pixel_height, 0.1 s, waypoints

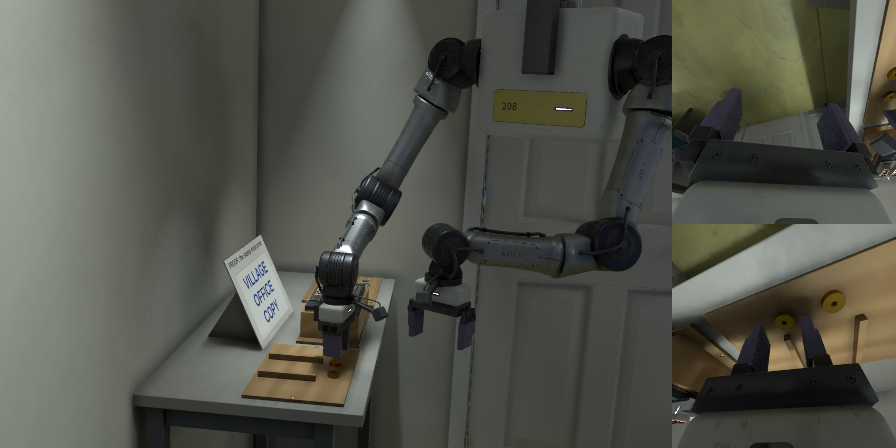R 20 572 1531, 0 100 1, -31 1 -95, 41. L 212 474 1353, 0 100 0, -79 0 62, 94. Base. Camera 612, 1 19 98, 100 -3 0

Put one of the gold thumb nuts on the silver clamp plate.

R335358015500500500500 L439333139 B500500500
